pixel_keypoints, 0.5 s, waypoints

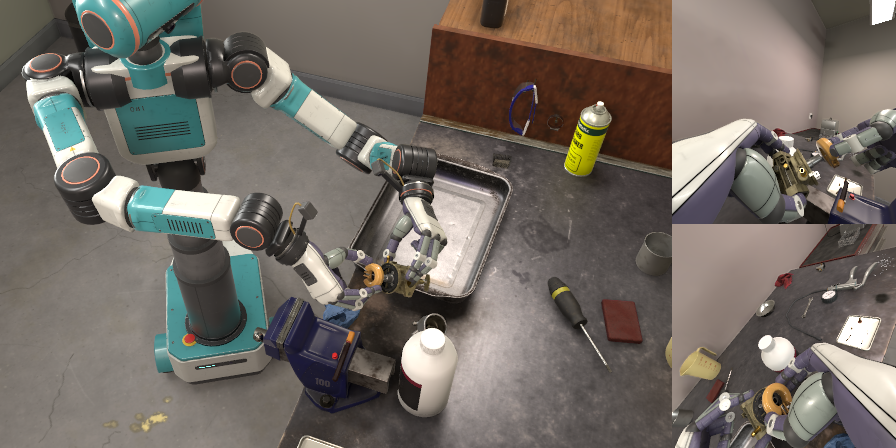R 57 92 1179, 82 0 57, 17 95 -25, 35, tips 15 19 122, 24 70 123, 6 69 123, -8 28 64, -17 31 57. L 117 80 1226, -44 90 -2, -58 -26 77, 50, tips 15 -13 122, 23 -80 123, 7 -77 123, -8 -29 64, -17 -31 56. Camera 1174, -1 -66 -75

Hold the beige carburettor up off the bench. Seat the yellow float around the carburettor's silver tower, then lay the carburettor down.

R480595511535565507541598512t502520495i499489498m500491497r500500499l500500501 L593475500554559495574573504t501481496i499512499m500509498r500500498l501500501
